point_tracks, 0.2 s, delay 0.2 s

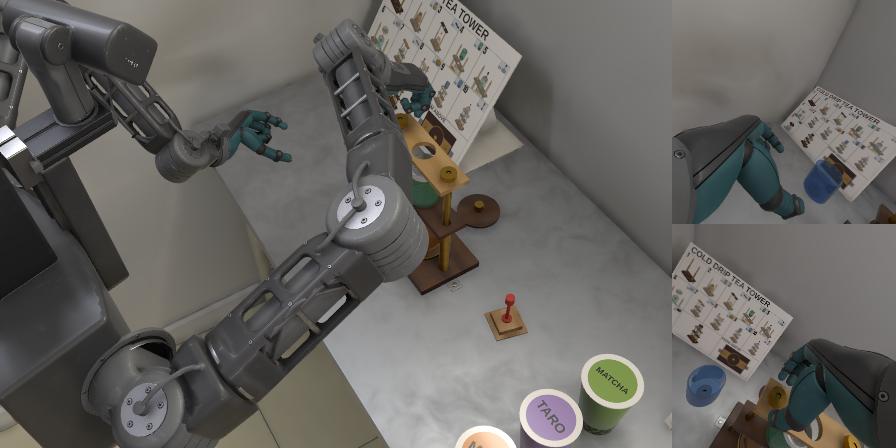R 112 -189 1312, 8 62 78, 87 -42 24, 44, tips 15 17 124, 23 76 125, 6 76 125, -10 40 66. L -101 -158 1434, 85 23 47, 13 77 -63, 47, tips 15 -4 124, 16 -89 126, 6 -44 74, -10 -40 66. Base. Camera 2010, -8 -62 -78
0: (398.8, 58.7, 1.218)
1: (384.1, 120.6, 1.304)
2: (415.5, 106.5, 1.320)
3: (0.015, 0.017, 0.124)
4: (0.023, 0.076, 0.125)
5: (0.006, 0.076, 0.125)
6: (-0.010, 0.040, 0.066)
10: (223.3, 120.8, 1.378)
11: (283.4, 152.2, 1.413)
12: (280.3, 127.4, 1.455)
13: (0.015, -0.004, 0.124)
14: (0.016, -0.089, 0.126)
15: (0.006, -0.044, 0.074)
16: (-0.010, -0.040, 0.066)
base: (0.000, 0.000, 0.000)

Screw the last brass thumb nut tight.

0: (398.6, 54.6, 1.212)
1: (383.7, 117.2, 1.298)
2: (415.5, 102.9, 1.313)
5: (0.006, 0.077, 0.125)
10: (223.3, 120.7, 1.378)
11: (283.4, 152.1, 1.413)
12: (280.3, 127.3, 1.455)
14: (0.015, -0.089, 0.126)
16: (-0.010, -0.041, 0.065)
